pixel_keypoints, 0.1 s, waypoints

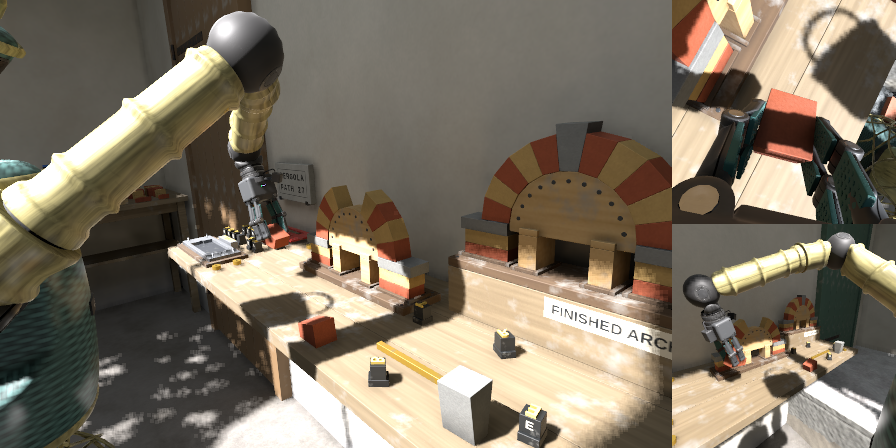R -170 17 1107, 32 95 -1, -69 22 -69, 48. Camera 1246, -7 -97 -23

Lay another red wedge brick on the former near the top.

R426427479446491483429498490
